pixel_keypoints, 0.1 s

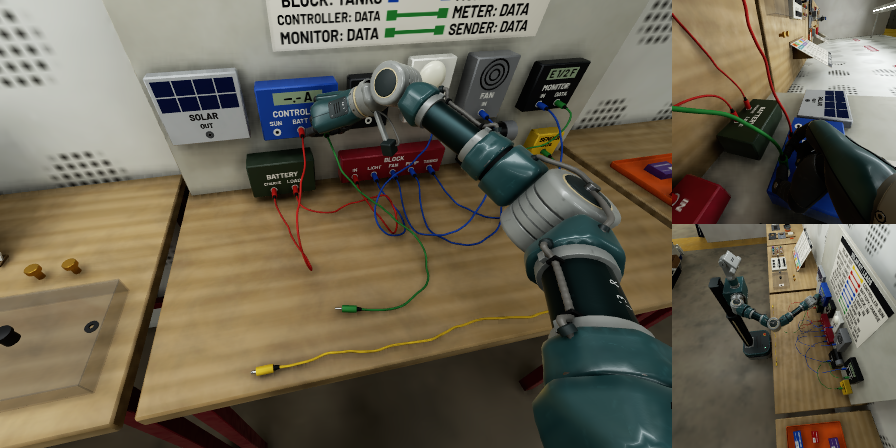R -26 -215 682, -16 -2 99, -97 16 -16, 3, tips 18 34 106, 19 58 108, 7 45 62, -11 43 55, -22 42 51. Base. Head -12 45. Camera 520, 0 -71 -71

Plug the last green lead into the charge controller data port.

R496336504492361503484363504t500508495i501492495m500500500r500500500l501500500 B500500500
